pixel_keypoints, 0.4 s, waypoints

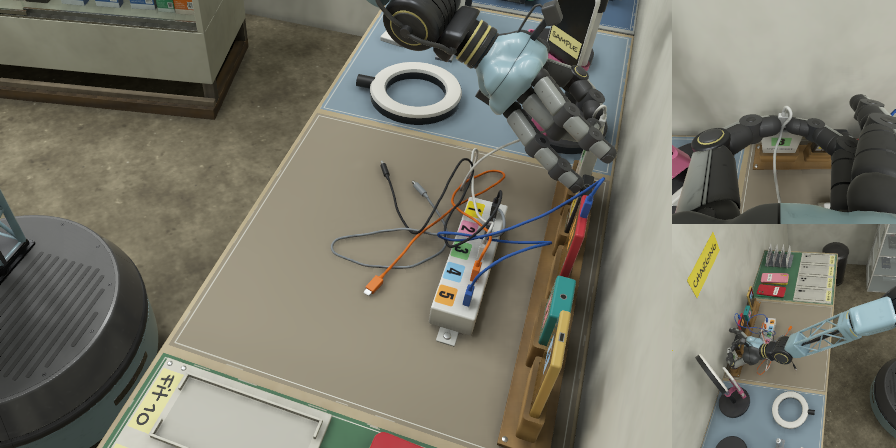R 347 -135 902, 84 54 2, -40 64 -65, 4, tips 0 -16 160, 30 94 176, 0 12 162, -30 95 176. Camera 721, -1 -68 -73

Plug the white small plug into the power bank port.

R682284507756351506754363509t500523482i500500500m500465472r500500500
